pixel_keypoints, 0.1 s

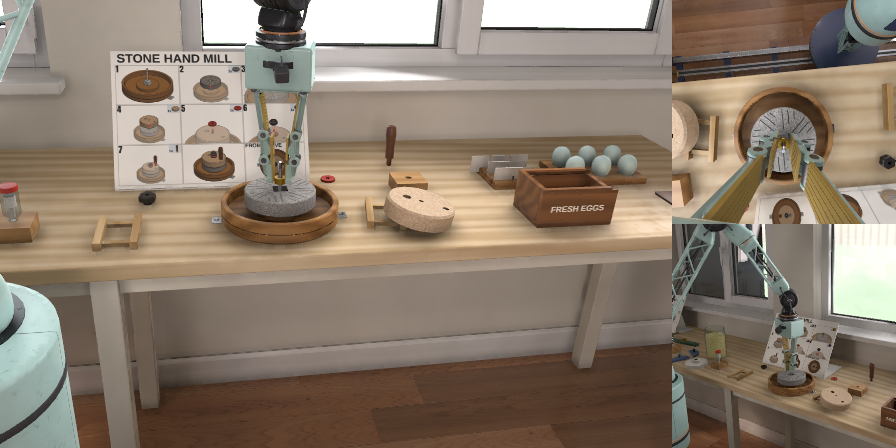R -108 -105 1308, -4 90 43, -100 -6 2, 21. Base. Camera 586, 4 -90 -43

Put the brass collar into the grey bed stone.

R444332502448422502438421502 B500500500
